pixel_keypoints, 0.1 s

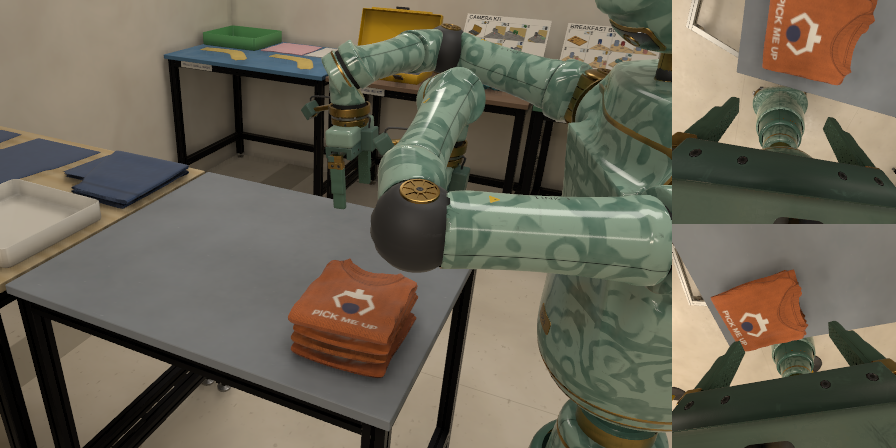R 30 -63 1060, 5 90 43, 39 -41 82, 110. L 138 12 921, -9 87 48, 37 -41 83, 110. Base. Camera 686, 3 -89 -45

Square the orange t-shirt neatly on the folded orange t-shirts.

done
